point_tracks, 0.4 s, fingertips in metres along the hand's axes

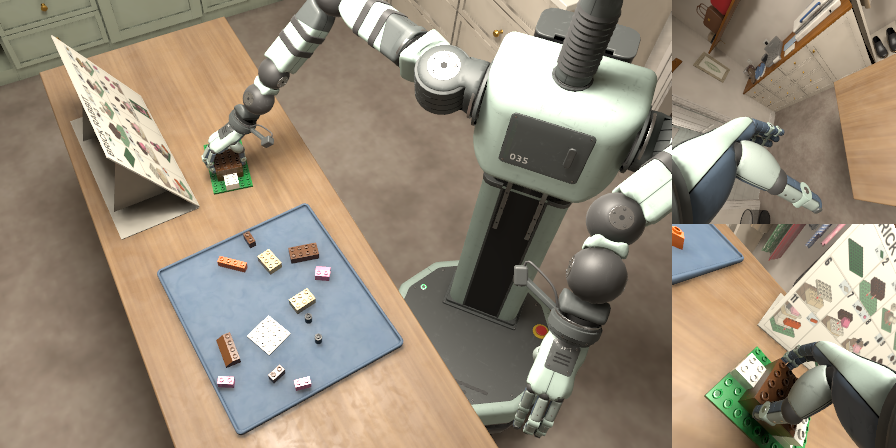R -261 -143 1611, 0 59 81, -96 22 -16, 57, tips 14 2 104, 20 72 105, 6 72 105, -9 36 47. L 270 232 926, -1 57 82, 41 -75 52, 81, tips 13 10 103, 18 -89 104, 3 -89 105, -11 -90 102. Base. Camera 1280, 0 -58 -82
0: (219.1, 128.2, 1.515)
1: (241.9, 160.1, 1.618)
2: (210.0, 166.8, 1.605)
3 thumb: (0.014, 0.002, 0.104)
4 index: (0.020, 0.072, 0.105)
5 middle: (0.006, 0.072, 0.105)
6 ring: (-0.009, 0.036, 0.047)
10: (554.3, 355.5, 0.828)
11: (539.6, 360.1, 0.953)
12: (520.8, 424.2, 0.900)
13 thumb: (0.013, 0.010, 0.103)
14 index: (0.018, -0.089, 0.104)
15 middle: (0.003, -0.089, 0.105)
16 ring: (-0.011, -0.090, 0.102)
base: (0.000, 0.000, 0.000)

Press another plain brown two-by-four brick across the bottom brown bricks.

0: (218.9, 129.3, 1.515)
1: (239.5, 161.2, 1.617)
2: (213.7, 167.0, 1.608)
3 thumb: (0.014, 0.008, 0.104)
4 index: (0.020, 0.069, 0.105)
5 middle: (0.006, 0.069, 0.105)
6 ring: (-0.008, 0.036, 0.047)
10: (550.7, 354.9, 0.828)
11: (536.8, 359.7, 0.953)
12: (517.9, 423.7, 0.900)
